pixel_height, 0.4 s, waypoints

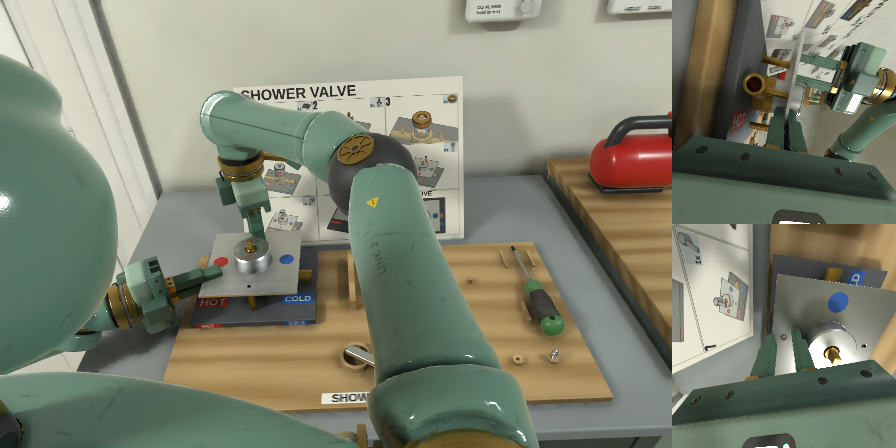R -160 507 629, 1 100 0, 36 0 -93, 22. L -218 523 542, 90 0 43, 0 -100 0, 4. Base. Camera 599, -3 62 78, 100 5 0

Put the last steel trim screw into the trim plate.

R276218134500471500504 L214274077500500500496 B500500500
